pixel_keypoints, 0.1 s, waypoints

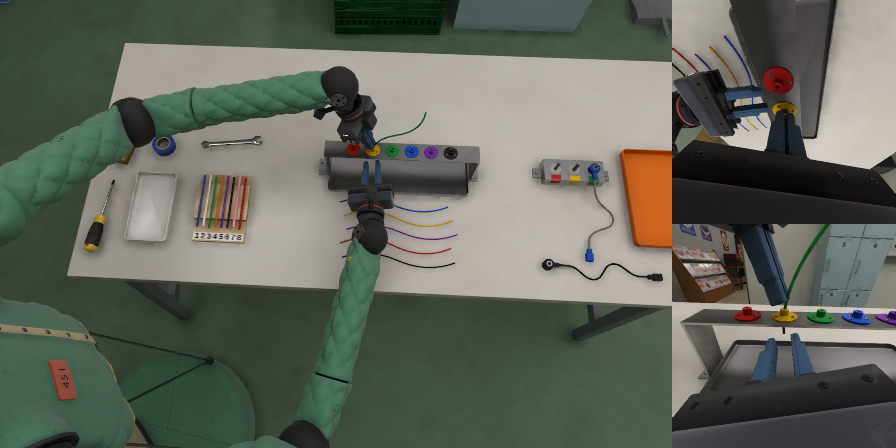R 94 -150 1385, 6 -88 47, 96 -7 -26, 20. L 86 -205 1346, 38 48 79, 40 -86 33, 2. Camera 2114, -1 -37 -93

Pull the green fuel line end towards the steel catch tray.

R533461506529404505541402507 L516335503533376502531382503
